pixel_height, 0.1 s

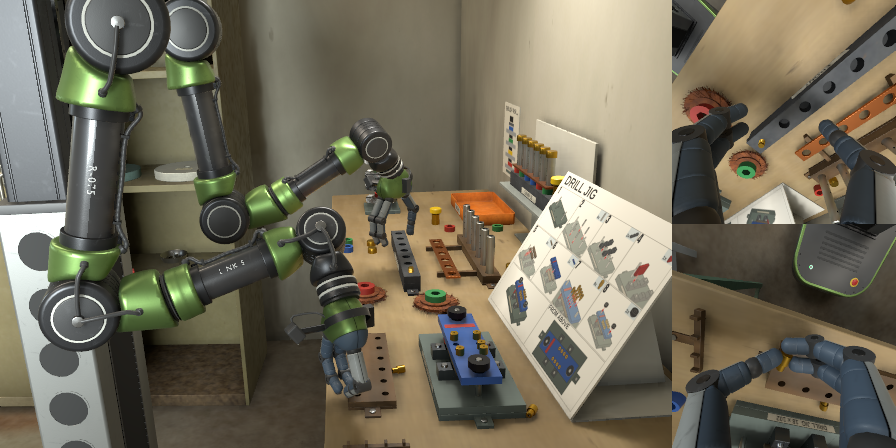R -5 504 806, 0 100 0, -40 0 92, 2, tips 0 -10 129, 12 6 130, -12 11 131. L 117 430 1339, 0 100 0, 75 0 66, 78, tips 0 48 146, 12 -47 147, -12 -47 147. Base. Camera 531, -1 29 96, 100 4 0

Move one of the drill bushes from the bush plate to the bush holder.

R346395023500501500498t500503499m500495497 L395233101500500500501t500500500m500500500 B500500500
